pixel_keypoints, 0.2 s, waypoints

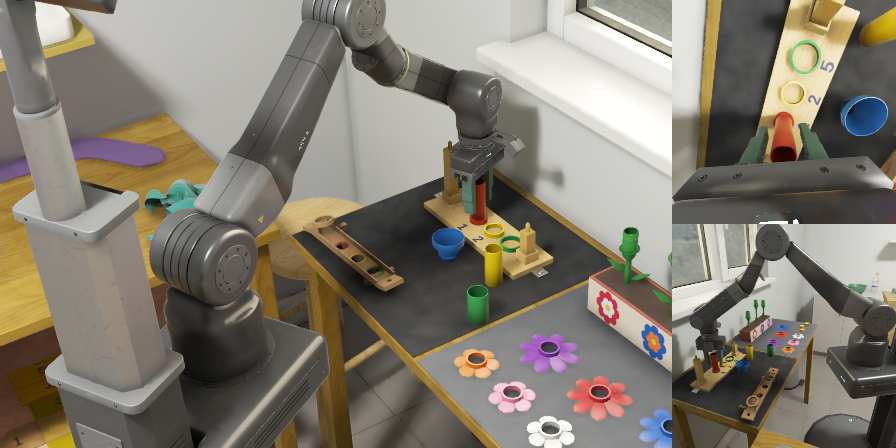R 267 -44 2105, 8 83 56, -62 48 -62, 45. Base. Camera 1966, -9 -82 -56

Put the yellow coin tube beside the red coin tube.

R639361492
